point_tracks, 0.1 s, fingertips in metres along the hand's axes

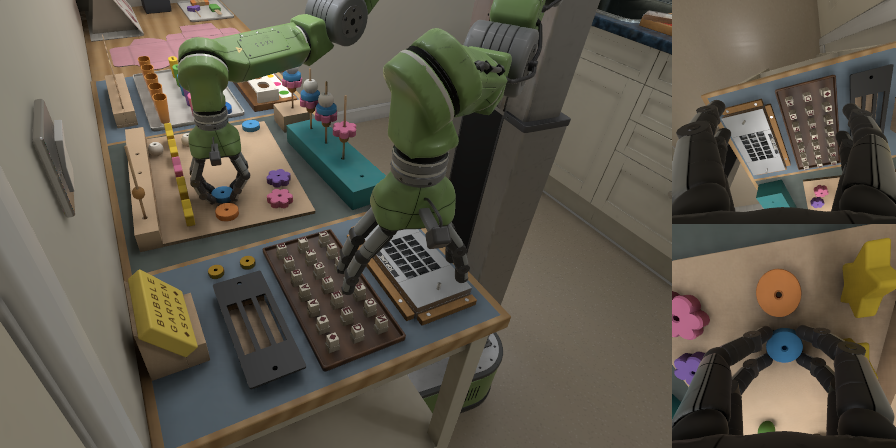R -227 -66 940, -3 77 63, -97 14 -21, 25, tips 18 -20 147, 18 22 147, -18 22 147, -18 -22 147. L 86 59 607, -2 77 64, -99 8 -13, 126, tips 18 74 147, 18 -74 147, -18 -74 147, -18 74 147. Base. Camera 576, 2 -77 -64
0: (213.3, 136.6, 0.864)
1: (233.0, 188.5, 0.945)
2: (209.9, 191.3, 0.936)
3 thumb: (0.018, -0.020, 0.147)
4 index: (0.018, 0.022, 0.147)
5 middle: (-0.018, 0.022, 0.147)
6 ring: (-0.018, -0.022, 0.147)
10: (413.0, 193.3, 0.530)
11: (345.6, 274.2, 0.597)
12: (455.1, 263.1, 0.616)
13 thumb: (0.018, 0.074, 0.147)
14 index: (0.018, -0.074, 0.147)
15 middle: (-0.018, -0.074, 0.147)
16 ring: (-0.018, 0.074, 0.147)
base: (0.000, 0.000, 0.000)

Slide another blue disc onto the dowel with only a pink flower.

0: (213.3, 136.3, 0.864)
1: (228.2, 188.8, 0.943)
2: (214.9, 190.5, 0.937)
3 thumb: (0.018, -0.005, 0.141)
4 index: (0.018, 0.000, 0.138)
5 middle: (-0.018, 0.001, 0.138)
6 ring: (-0.018, -0.001, 0.138)
10: (412.9, 193.2, 0.530)
11: (345.5, 274.1, 0.597)
12: (455.0, 263.1, 0.617)
